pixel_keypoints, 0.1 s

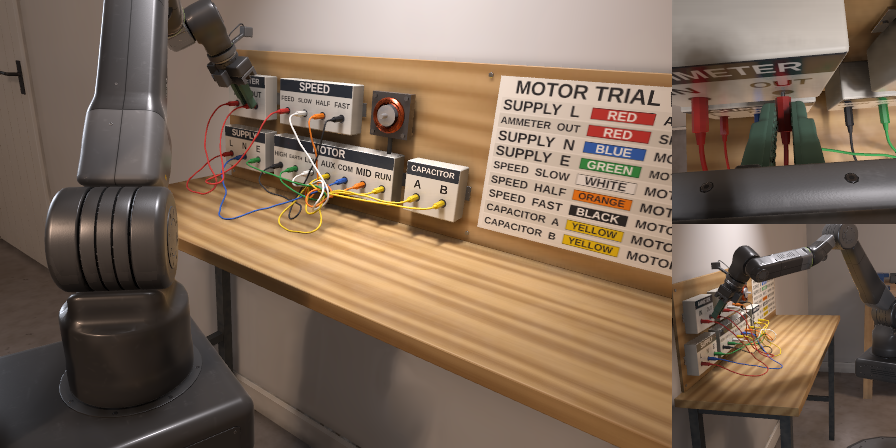R -222 -310 1206, 30 64 71, 80 24 -56, 11. Base. Camera 1187, 5 -94 -34

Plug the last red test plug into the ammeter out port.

R392257505412317503418318508 B500500500
